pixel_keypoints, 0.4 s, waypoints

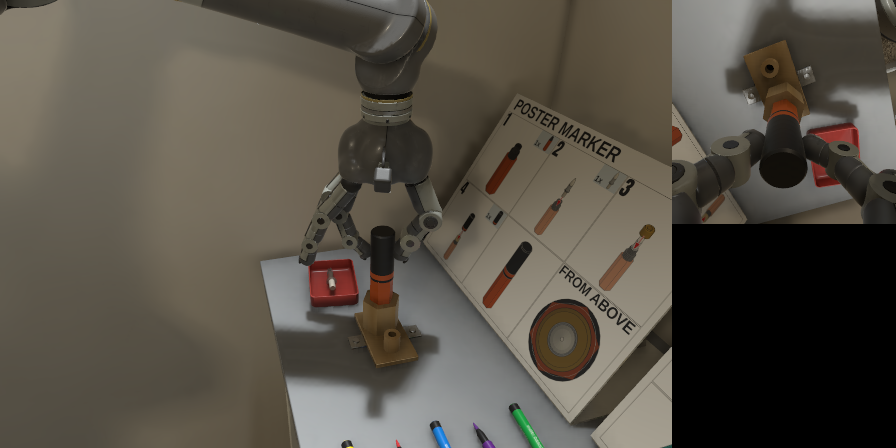R 61 28 703, 2 87 50, -99 -6 15, 25, tips 0 -26 175, 30 95 176, 0 23 177, -30 94 176. Camera 519, -2 -87 -50

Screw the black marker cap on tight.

R546406499563533499526528500t500498500i500500500m500502500r500500500
